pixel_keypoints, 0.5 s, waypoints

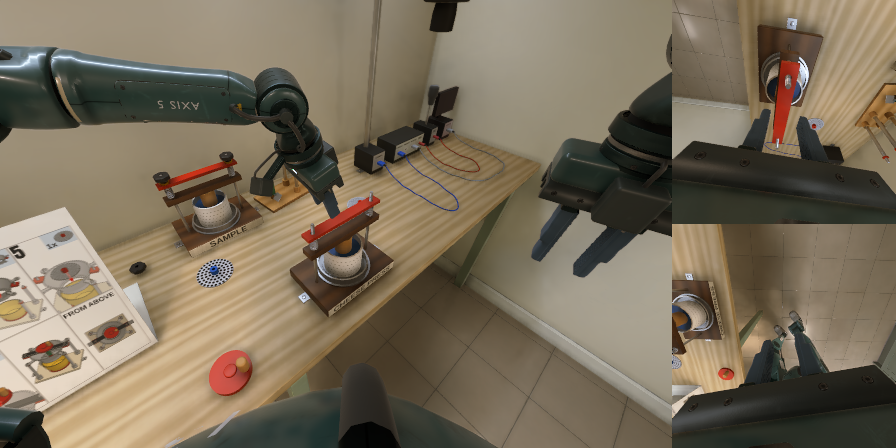R 259 37 300, 0 74 67, 82 38 -42, 31. L -19 -38 494, 24 56 79, -58 -57 58, 38. Base. Head 5 42. Camera 547, 0 -74 -67

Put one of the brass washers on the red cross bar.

R805405501 L443377404466448424472481411 B500500500 E499500
